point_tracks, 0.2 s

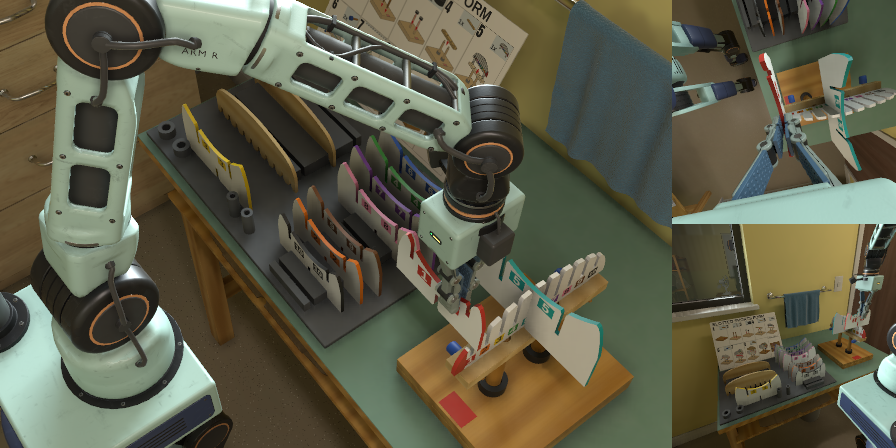R 143 83 1038, 1 60 80, 81 -48 35, 5. Base. Camera 1195, -1 -61 -80
0: (466.0, 233.0, 0.942)
1: (446.8, 298.1, 1.034)
2: (462.7, 287.5, 1.042)
base: (0.000, 0.000, 0.000)

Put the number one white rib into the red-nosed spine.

0: (494.6, 243.2, 0.915)
1: (474.3, 308.4, 1.007)
2: (487.3, 299.6, 1.014)
